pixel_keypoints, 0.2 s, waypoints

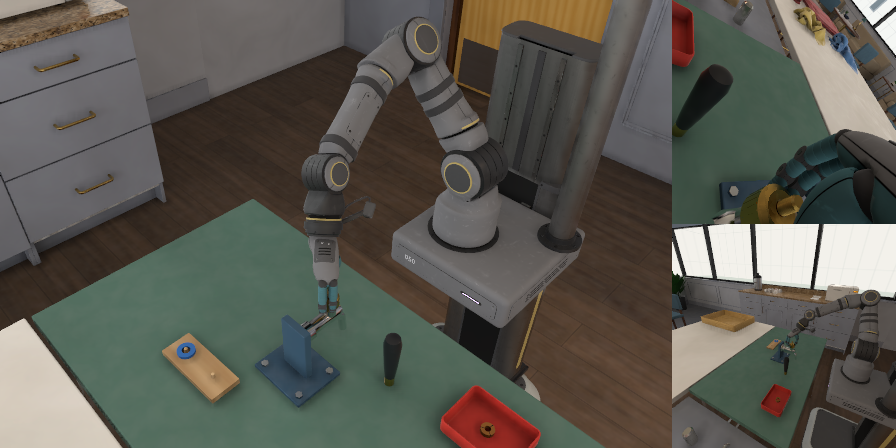R -12 129 1049, -1 76 64, -6 64 -76, 27, tips 11 17 104, 20 58 105, 5 57 106. Base. Camera 899, 0 -77 -64

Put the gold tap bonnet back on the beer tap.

R491532501498602492485616510t502518495i499492498m500491497 B500500500
